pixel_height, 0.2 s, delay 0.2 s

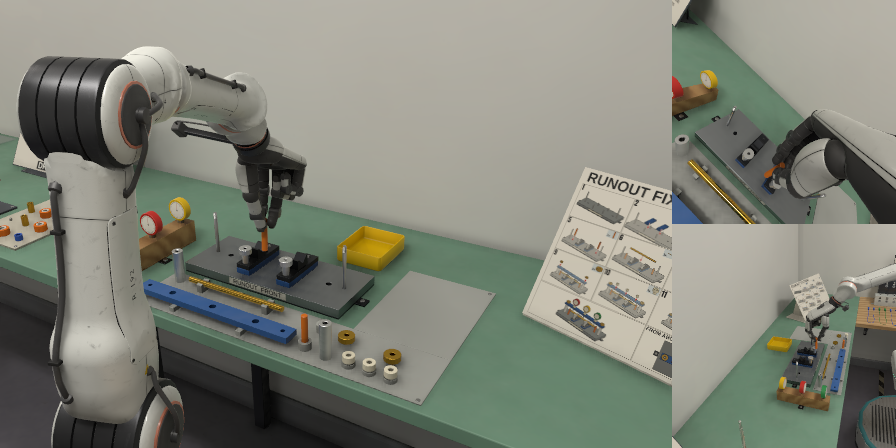R -139 510 1124, 0 100 -1, 31 1 95, 1, tips 22 54 176, 34 78 178, 9 76 178, -14 60 81, -31 59 73. Base. Camera 651, 0 42 91, 100 0 0

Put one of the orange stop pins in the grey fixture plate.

R238206134501509500499t500506498i499497499m500498499r499500499l501500500 B500500500
